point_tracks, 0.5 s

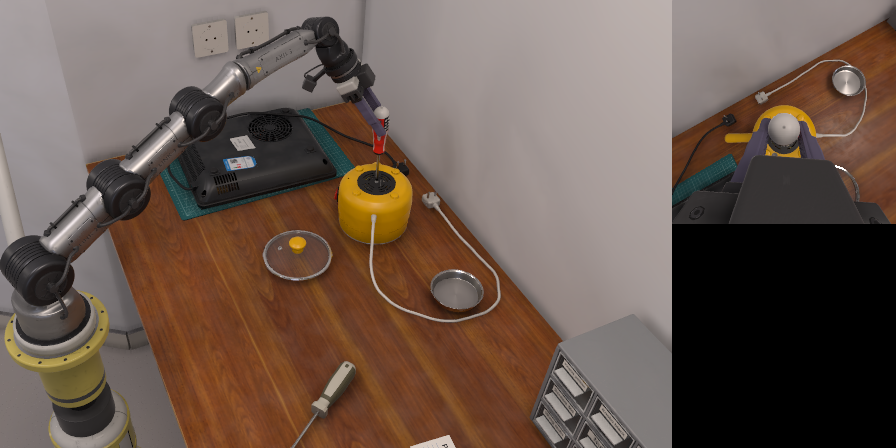R 93 -206 1547, 52 65 56, -18 72 -67, 33. Camera 1934, 3 -73 -69
0: (350.8, 78.7, 1.479)
1: (382.0, 114.7, 1.564)
2: (378.5, 130.9, 1.529)

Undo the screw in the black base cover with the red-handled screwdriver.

0: (348.2, 87.7, 1.466)
1: (377.0, 120.8, 1.555)
2: (379.2, 127.0, 1.542)
